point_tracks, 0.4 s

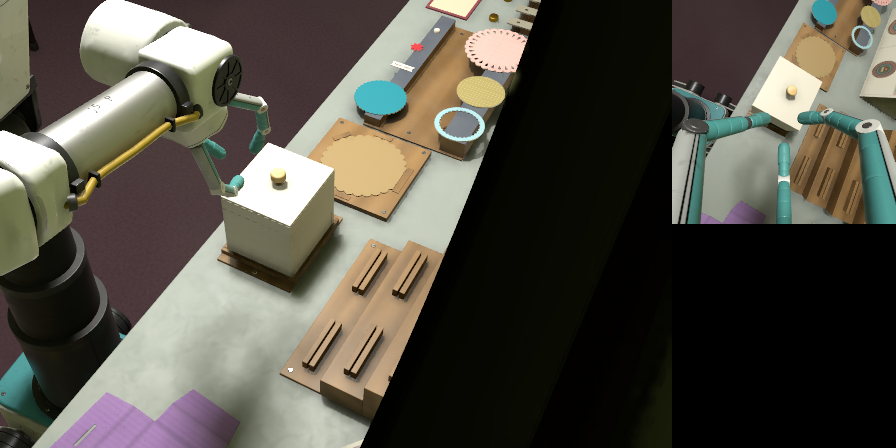R -123 -80 1038, 21 28 94, 88 37 -31, 38, tips 0 -25 200, 22 13 199, -22 13 199. Base. Camera 978, 1 -66 -75
0: (200.8, 120.9, 0.926)
1: (216.1, 150.6, 1.047)
2: (255.5, 166.7, 1.029)
3: (0.000, -0.025, 0.200)
4: (0.022, 0.013, 0.199)
5: (-0.022, 0.013, 0.199)
base: (0.000, 0.000, 0.000)

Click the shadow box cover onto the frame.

done
